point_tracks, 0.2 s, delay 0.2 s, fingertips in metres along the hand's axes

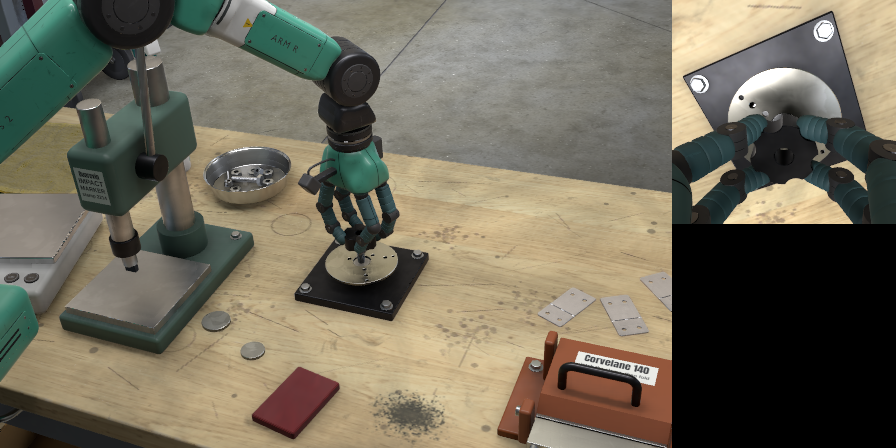R 33 15 1302, 9 83 55, -71 -34 62, 18, tips 20 -18 145, 18 16 144, -18 20 145, -18 -16 144. Camera 818, -9 -83 -55
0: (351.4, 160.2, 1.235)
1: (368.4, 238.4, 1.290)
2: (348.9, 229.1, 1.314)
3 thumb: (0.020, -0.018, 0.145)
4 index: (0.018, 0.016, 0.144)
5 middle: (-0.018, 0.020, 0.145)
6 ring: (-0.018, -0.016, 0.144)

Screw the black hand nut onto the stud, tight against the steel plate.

0: (351.3, 164.5, 1.238)
1: (364.3, 240.6, 1.297)
2: (352.6, 234.8, 1.311)
3 thumb: (0.018, 0.010, 0.130)
4 index: (0.019, -0.020, 0.123)
5 middle: (-0.017, -0.021, 0.120)
6 ring: (-0.017, 0.019, 0.124)
